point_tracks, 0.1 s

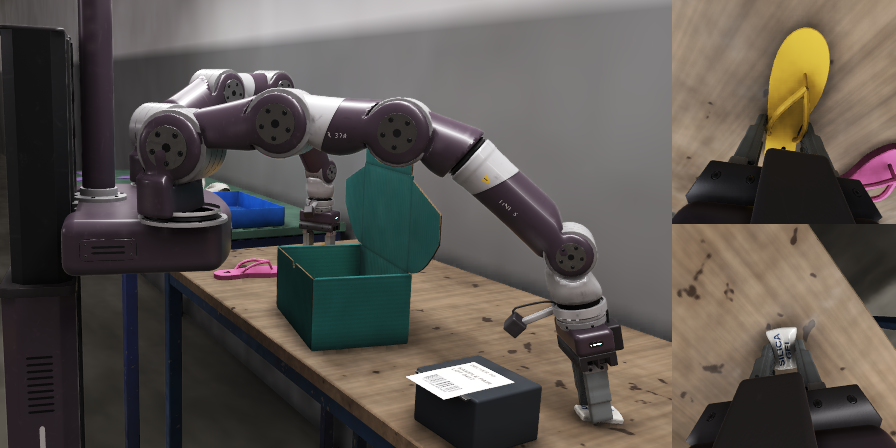R 356 249 974, 21 96 17, 0 18 -98, 31. L -45 85 1830, -3 98 18, 89 11 -45, 50. Base. Camera 1204, 3 -98 -18
0: (580.8, 322.5, 0.953)
1: (587.5, 396.6, 0.999)
2: (601.0, 412.6, 0.949)
10: (318.9, 210.1, 1.808)
11: (329.6, 257.8, 1.815)
12: (305.9, 254.2, 1.846)
base: (0.000, 0.000, 0.000)

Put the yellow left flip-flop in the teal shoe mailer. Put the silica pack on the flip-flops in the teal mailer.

0: (581.0, 316.3, 0.952)
1: (587.8, 390.8, 0.998)
2: (601.2, 406.5, 0.948)
10: (318.8, 207.1, 1.806)
11: (328.9, 254.6, 1.814)
12: (306.6, 251.4, 1.843)
